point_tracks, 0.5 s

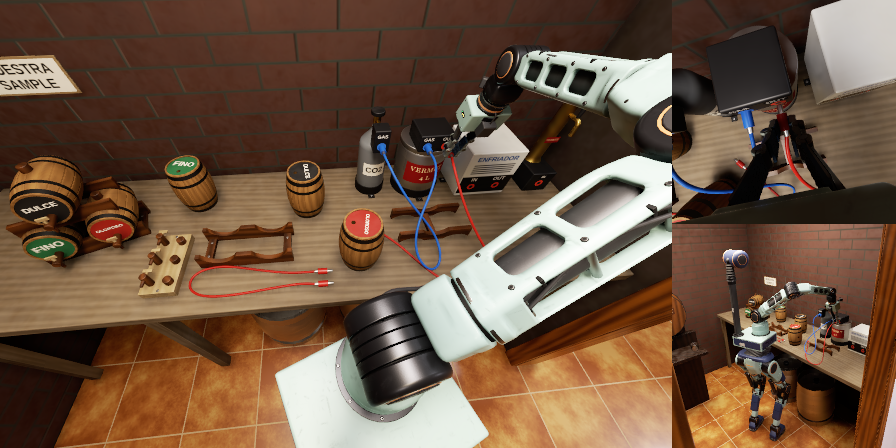R 343 -218 759, -4 30 95, 100 -7 6, 16. Base. Head -26 52. Camera 700, 0 -62 -78
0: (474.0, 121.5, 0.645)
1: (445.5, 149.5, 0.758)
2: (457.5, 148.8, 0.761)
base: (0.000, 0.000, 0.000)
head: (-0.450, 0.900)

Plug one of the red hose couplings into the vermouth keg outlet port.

0: (470.8, 117.1, 0.657)
1: (445.9, 145.1, 0.770)
2: (452.4, 144.8, 0.772)
head: (-0.448, 0.899)
